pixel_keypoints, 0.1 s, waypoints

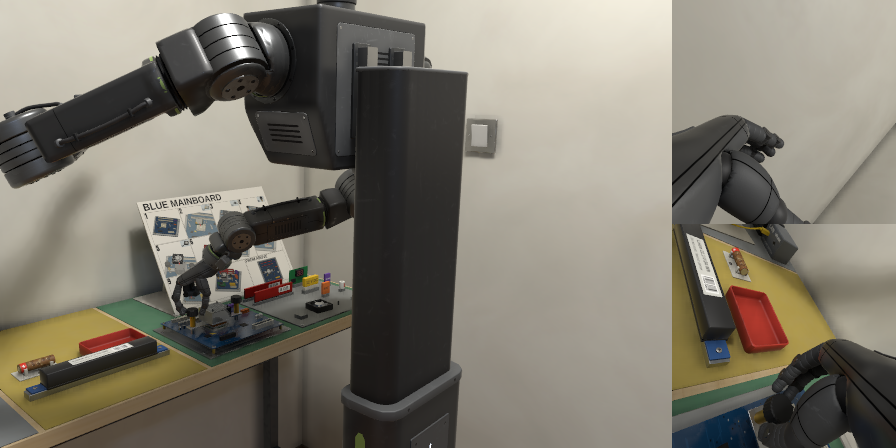R -312 187 1302, -2 98 21, -99 -4 10, 29, tips 13 18 104, 20 59 106, 5 60 106, -9 34 55, -18 33 50. L -447 -255 1289, 74 -29 61, 67 42 -61, 81, tips 13 10 103, 18 -89 104, 3 -89 105, -11 -90 102, -24 -88 86. Base. Camera 1330, 2 -98 -21

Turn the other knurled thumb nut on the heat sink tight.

R355546502369624508344626495t500499500i500500500m500500500r500500500l501500501 L238337501 B500500500
